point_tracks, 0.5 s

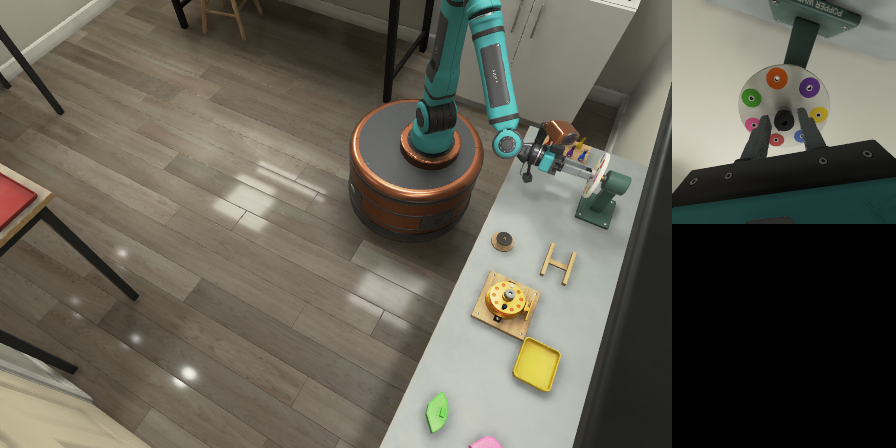R 701 -146 1257, 87 40 -29, 45 -41 79, 38. Base. Camera 1952, -3 -52 -85
0: (541.9, 155.6, 1.292)
1: (584.6, 174.3, 1.234)
2: (584.8, 167.8, 1.280)
base: (0.000, 0.000, 0.000)

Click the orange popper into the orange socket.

0: (534.2, 148.9, 1.304)
1: (574.9, 168.5, 1.243)
2: (576.6, 162.8, 1.288)
